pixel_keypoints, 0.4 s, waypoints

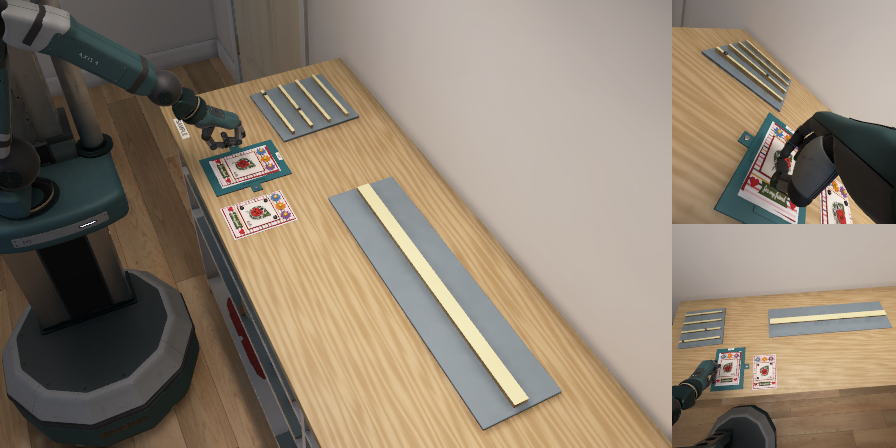R -261 -181 1559, 0 69 73, 95 -22 21, 0, tips 17 36 106, 19 56 108, 7 44 69. Base. Camera 1063, 0 -68 -73

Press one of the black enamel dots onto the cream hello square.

R386331504388393504396390504t500502499i500498499m500500500
